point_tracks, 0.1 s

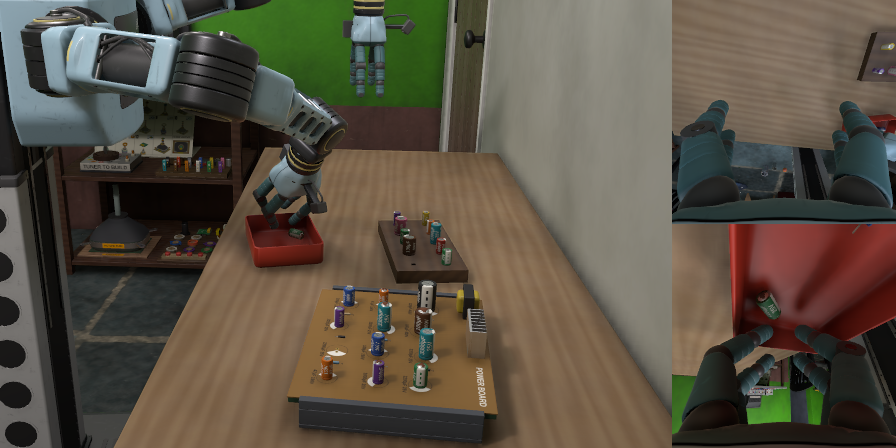R -99 -20 1310, -33 60 73, -83 18 -53, 22, tips 19 -19 131, 19 19 131, -19 19 131, -19 -19 131. L 60 -277 1471, -2 94 35, 8 35 -93, 112, tips 19 66 131, 19 -66 131, -19 -66 131, -19 66 131. Base. Camera 480, 2 -94 -35
0: (299.3, 167.2, 1.223)
1: (289.4, 209.8, 1.321)
2: (268.8, 213.8, 1.299)
3: (0.019, -0.019, 0.131)
4: (0.019, 0.019, 0.131)
5: (-0.019, 0.019, 0.131)
6: (-0.019, -0.019, 0.131)
10: (367.4, 21.2, 1.429)
11: (369.4, 89.4, 1.409)
12: (361.5, 78.1, 1.532)
13: (0.019, 0.066, 0.131)
14: (0.019, -0.066, 0.131)
15: (-0.019, -0.066, 0.131)
16: (-0.019, 0.066, 0.131)
base: (0.000, 0.000, 0.000)

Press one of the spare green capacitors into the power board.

0: (299.8, 153.6, 1.214)
1: (289.9, 197.5, 1.312)
2: (269.0, 201.3, 1.290)
10: (367.3, 21.1, 1.429)
11: (369.4, 89.4, 1.409)
12: (361.5, 78.1, 1.532)
